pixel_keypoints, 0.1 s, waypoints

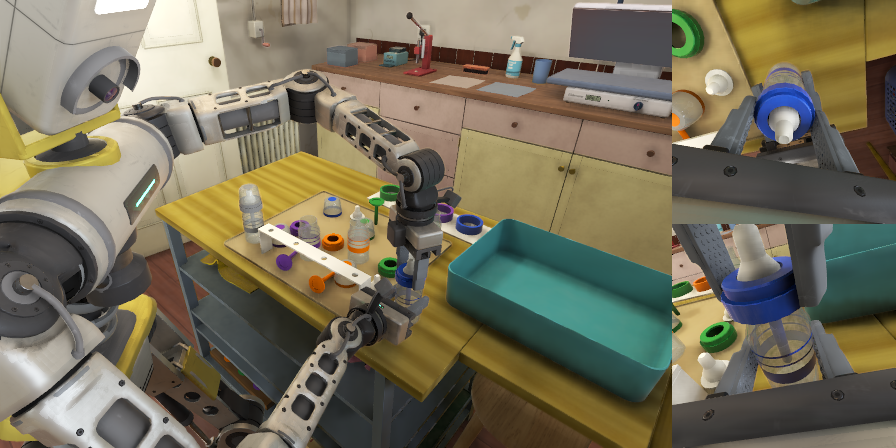R 145 141 812, 67 -23 71, 73 35 -58, 50. L 139 91 776, 2 85 53, 31 50 -81, 55. Base. Camera 603, -2 -85 -53

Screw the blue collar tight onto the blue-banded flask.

R536642502560596498586617505 L578490502575589505570556498 B500500500
